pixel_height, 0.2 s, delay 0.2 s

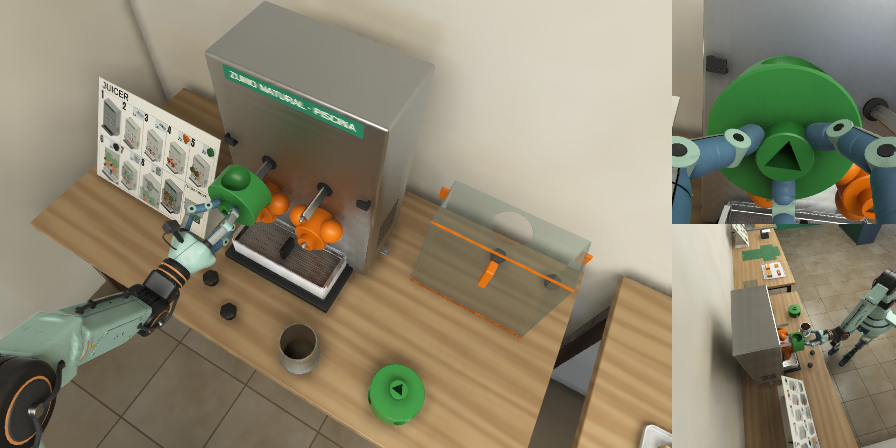R -213 787 527, 51 -2 86, 81 34 -47, 33, tips 0 -24 146, 22 12 146, -21 11 145. Base. Camera 1095, 2 84 54, 100 -2 0

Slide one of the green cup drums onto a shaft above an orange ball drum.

R241193309501500500485t501527485i470480479m528482482 B500500500
